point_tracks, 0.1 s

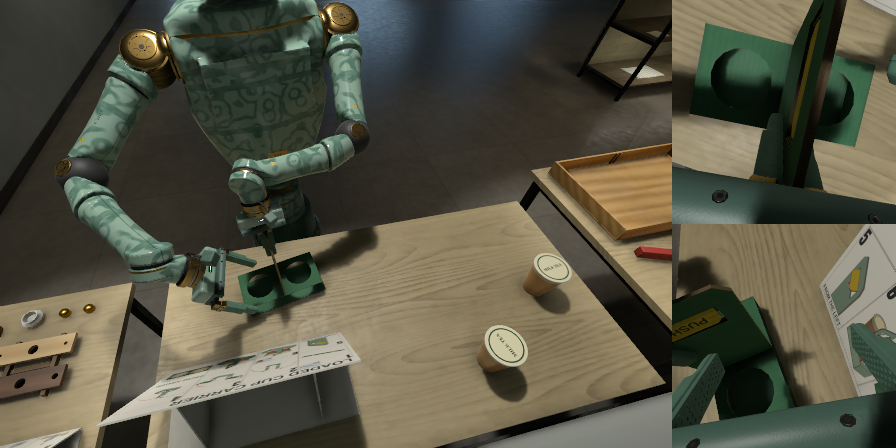R -194 139 713, 73 33 60, 18 75 -63, 110. L -174 69 833, 14 84 52, -92 30 -24, 4. Base. Camera 826, -1 -64 -77
0: (197.5, 271.7, 0.642)
1: (249.6, 260.5, 0.754)
2: (250.1, 310.5, 0.672)
10: (257.5, 210.2, 0.770)
11: (265.3, 250.5, 0.830)
12: (274.0, 247.7, 0.835)
base: (0.000, 0.000, 0.000)

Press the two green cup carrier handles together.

10: (257.5, 210.0, 0.769)
11: (265.1, 250.5, 0.829)
12: (274.4, 247.4, 0.835)
